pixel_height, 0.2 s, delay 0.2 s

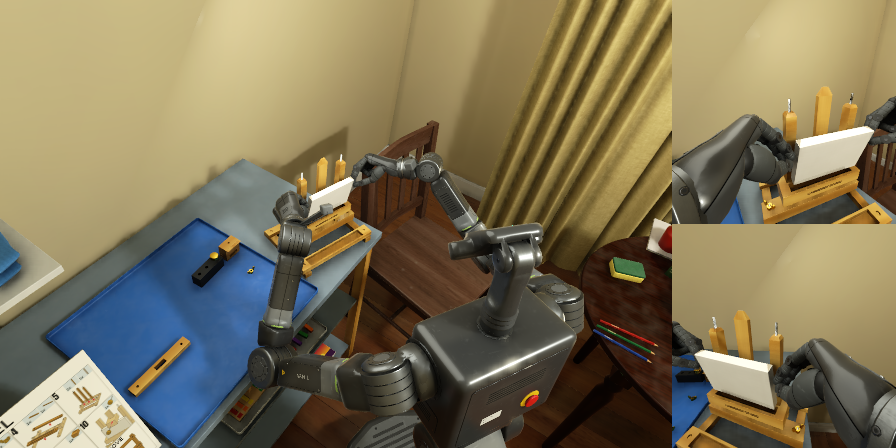R 120 917 1069, -69 69 -22, -59 -37 71, 0, tips 14 38 123, 23 46 123, 6 49 125, -10 41 60, -21 40 54. L -24 917 950, 33 69 64, 59 38 -71, 0, tips 13 -39 124, 23 -46 124, 6 -49 125, -10 -41 60, -22 -41 55. Base. Camera 1137, 5 72 70, 100 -7 0

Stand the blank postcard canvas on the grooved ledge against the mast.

R351180224505498500500t500502499i502505502m500500500r500500500l501499501 L303206220504500499500t500497499i502495502m500501499r500500500l500500500 B500500500
